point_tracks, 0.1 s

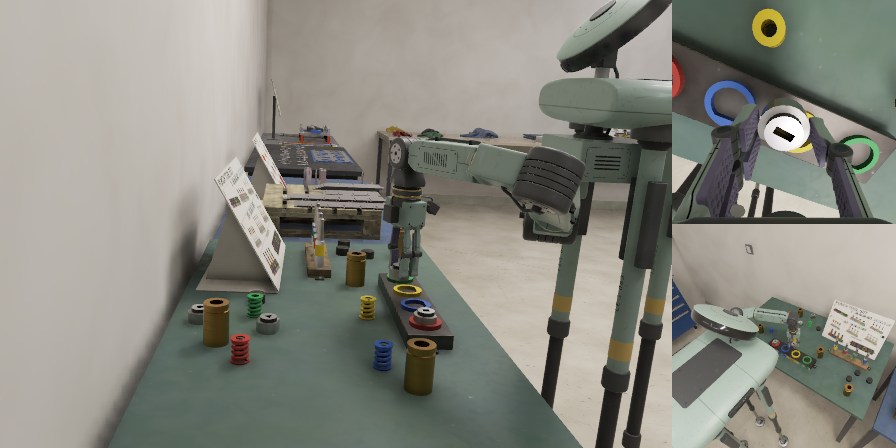R 143 91 1362, -5 98 21, -47 -21 86, 46. Base. Camera 485, 5 -97 -22
0: (404.3, 210.6, 1.337)
1: (408.7, 268.3, 1.333)
2: (391.7, 260.2, 1.390)
base: (0.000, 0.000, 0.000)

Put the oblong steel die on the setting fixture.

0: (409.1, 216.8, 1.364)
1: (413.4, 272.5, 1.368)
2: (396.6, 265.7, 1.413)
